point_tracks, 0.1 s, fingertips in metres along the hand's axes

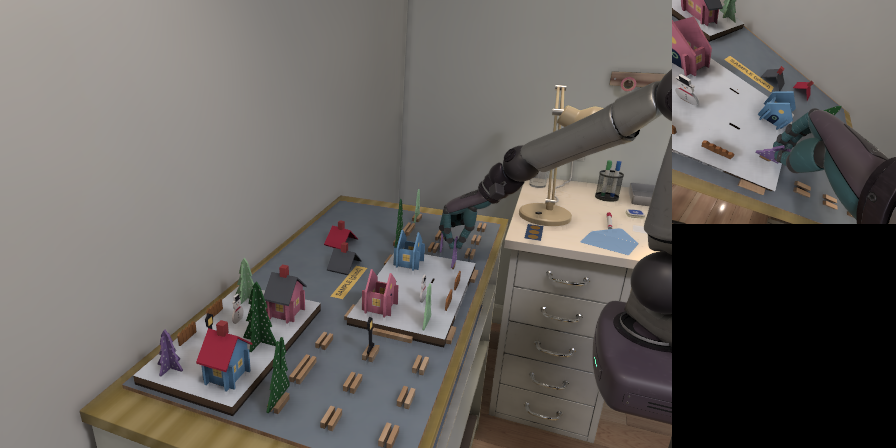R 281 43 1265, -3 92 39, -90 -20 40, 0, tips 15 40 125, 24 53 126, 6 55 125, -10 43 56, -22 42 50. Base. Camera 631, 0 -92 -39
0: (461.4, 193.2, 1.218)
1: (459.2, 242.3, 1.261)
2: (450.8, 240.5, 1.269)
3 thumb: (0.015, 0.040, 0.125)
4 index: (0.024, 0.053, 0.126)
5 middle: (0.006, 0.055, 0.125)
6 ring: (-0.010, 0.043, 0.056)
7 little: (-0.022, 0.042, 0.050)
base: (0.000, 0.000, 0.000)

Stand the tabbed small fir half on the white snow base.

0: (461.2, 194.4, 1.219)
1: (459.0, 243.4, 1.262)
2: (450.6, 241.6, 1.270)
3 thumb: (0.019, 0.058, 0.118)
4 index: (0.022, 0.042, 0.121)
5 middle: (0.005, 0.046, 0.120)
6 ring: (-0.010, 0.043, 0.055)
7 little: (-0.021, 0.041, 0.051)
